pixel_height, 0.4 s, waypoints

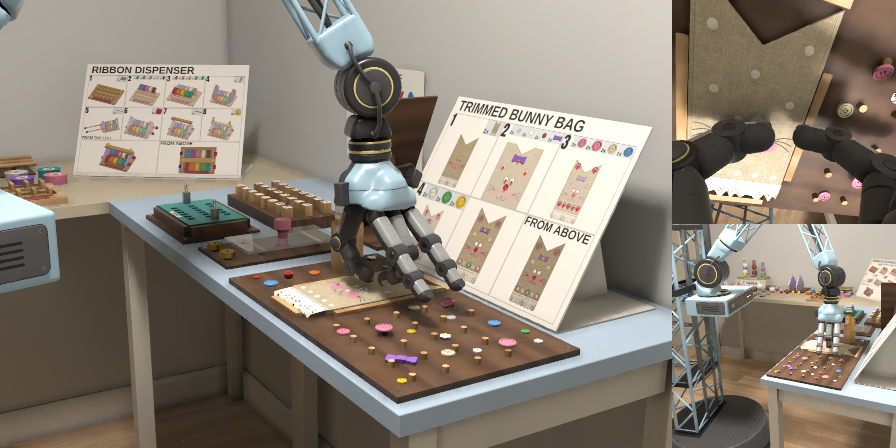R 57 398 1187, 5 100 -6, 66 -8 -74, 14, tips 0 -20 158, 30 125 157, 0 18 160, -30 122 160. Base. Camera 426, 0 26 97, 100 0 0

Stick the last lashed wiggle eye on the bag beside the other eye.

R440289037505516504499t500500500i500500500m500500500r500503497 B500500500
